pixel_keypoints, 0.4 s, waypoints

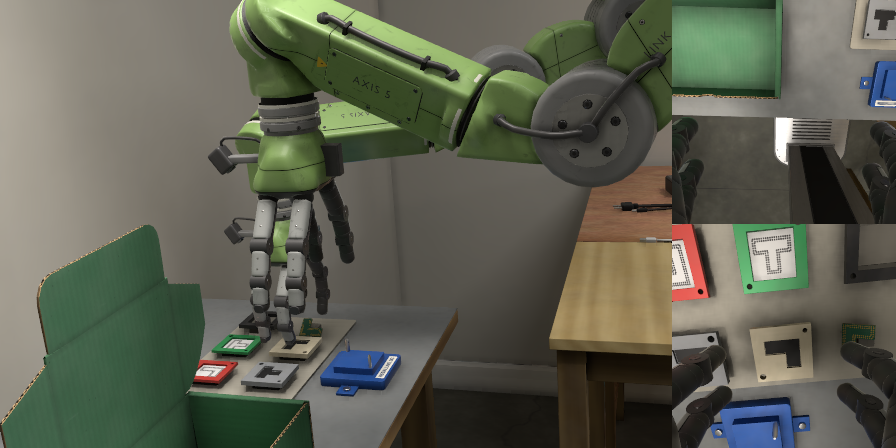R -58 131 1207, 11 96 26, 40 -28 87, 88, tips 18 -52 146, 18 52 147, -18 52 147, -18 -52 147. L -30 51 889, 9 96 26, 33 -28 90, 126, tips 18 74 147, 18 -74 147, -18 -74 147, -18 74 147. Base. Camera 495, -9 -96 -26

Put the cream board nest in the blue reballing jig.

R446520501440667498470621504t500500501i500500500m500500500r500500500 L458401500 B500500500
